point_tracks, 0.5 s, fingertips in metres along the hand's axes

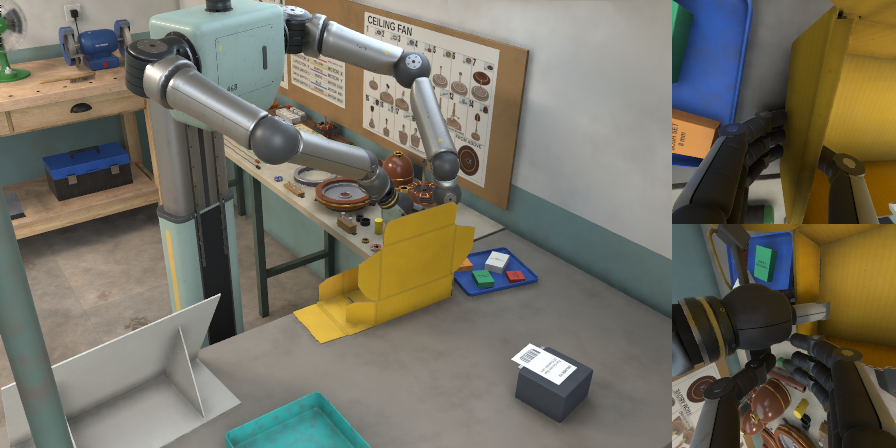R 215 19 1806, 53 54 65, -68 73 -6, 17, tips 0 -18 145, 23 16 146, 0 16 146, -23 16 147. L 263 133 1841, -12 90 41, -84 13 -52, 4, tips 0 17 143, 23 -5 146, 0 -5 145, -23 -5 145. Base. Camera 1834, 0 -87 -48
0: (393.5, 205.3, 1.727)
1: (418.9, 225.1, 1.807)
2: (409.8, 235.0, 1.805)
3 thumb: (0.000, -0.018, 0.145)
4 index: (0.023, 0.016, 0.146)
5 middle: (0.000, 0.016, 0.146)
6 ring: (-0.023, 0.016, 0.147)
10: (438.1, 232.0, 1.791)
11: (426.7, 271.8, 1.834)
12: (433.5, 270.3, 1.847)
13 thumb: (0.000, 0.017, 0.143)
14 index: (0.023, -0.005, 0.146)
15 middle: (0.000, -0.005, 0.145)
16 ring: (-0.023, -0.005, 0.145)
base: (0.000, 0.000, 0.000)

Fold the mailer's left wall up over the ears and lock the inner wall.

0: (393.5, 205.6, 1.726)
1: (419.0, 225.4, 1.805)
2: (409.9, 235.3, 1.803)
6 ring: (-0.023, 0.017, 0.147)
10: (438.0, 232.1, 1.790)
11: (427.1, 271.7, 1.834)
12: (432.7, 270.5, 1.845)
13 thumb: (0.000, 0.000, 0.136)
14 index: (0.023, 0.003, 0.142)
15 middle: (0.000, 0.004, 0.141)
16 ring: (-0.023, 0.003, 0.142)
